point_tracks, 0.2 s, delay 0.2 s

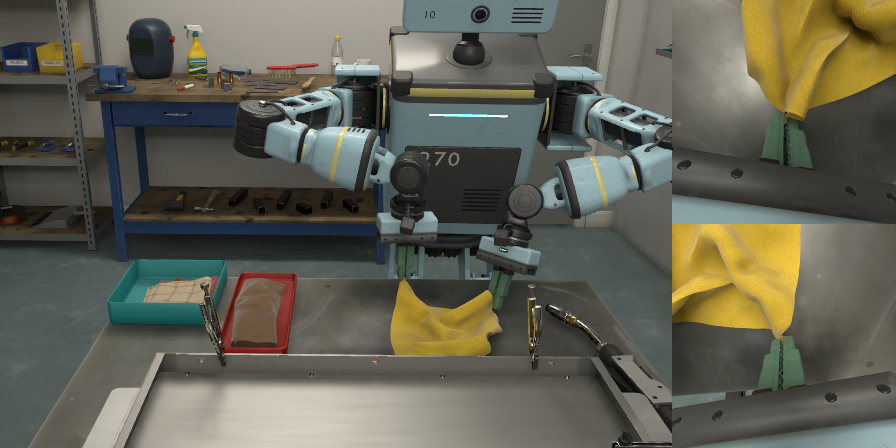R 135 97 1355, -2 93 36, -99 3 -12, 2. L 315 155 1351, -25 96 10, -70 -25 66, 4. Base. Camera 659, 1 -93 -36
0: (406.3, 215.2, 1.311)
1: (408.4, 271.4, 1.356)
2: (397.6, 271.8, 1.353)
10: (510.3, 243.2, 1.338)
11: (488.4, 299.3, 1.358)
12: (498.7, 303.2, 1.343)
base: (0.000, 0.000, 0.000)

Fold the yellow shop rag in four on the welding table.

0: (405.5, 222.4, 1.341)
1: (408.3, 276.8, 1.388)
2: (396.5, 277.4, 1.384)
10: (508.5, 247.0, 1.353)
11: (486.4, 302.2, 1.374)
12: (497.6, 306.6, 1.357)
